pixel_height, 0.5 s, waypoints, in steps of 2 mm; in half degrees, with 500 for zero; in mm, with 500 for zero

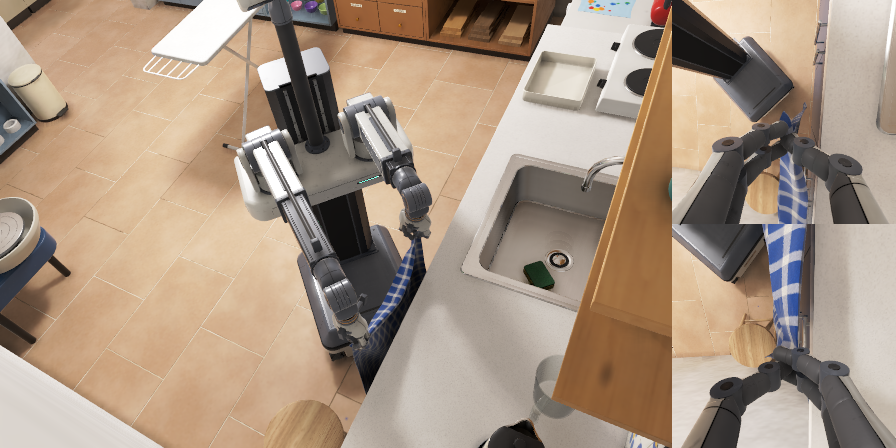R -176 1309 611, 1 100 -2, 88 -1 -48, 0, tips 0 1 141, 12 -3 144, -12 2 146. L 10 1310 947, -6 97 23, 86 17 -48, 0, tips 0 6 144, 12 -4 146, -12 -2 147. Camera 2336, -14 78 61, 98 17 0

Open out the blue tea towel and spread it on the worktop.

R382344535482502490500t500519487i500483490m500479487 L440231535484499495500t500473482i500522488m500523486
